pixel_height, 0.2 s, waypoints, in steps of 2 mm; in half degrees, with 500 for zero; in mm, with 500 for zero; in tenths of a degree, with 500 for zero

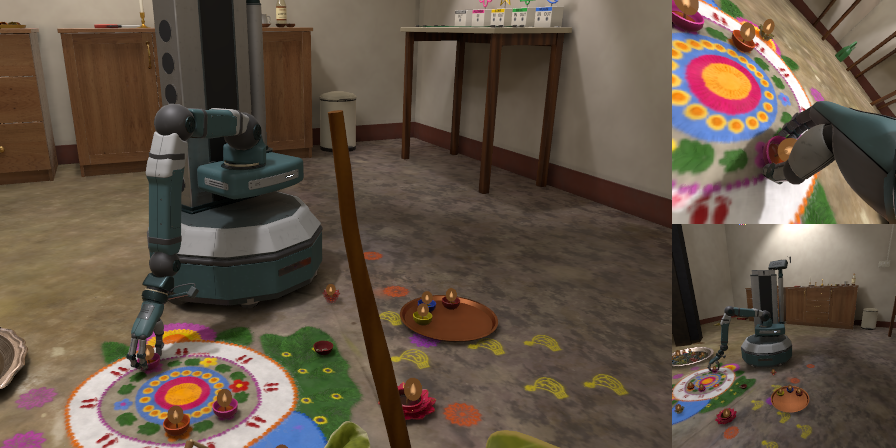R -464 785 1268, 0 100 0, -35 0 -94, 46, tips 16 16 125, 21 76 125, 4 79 125. Base. Camera 815, 0 32 95, 100 0 0

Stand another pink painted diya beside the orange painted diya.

R150357014500500500485t500503500i500499500m500499500
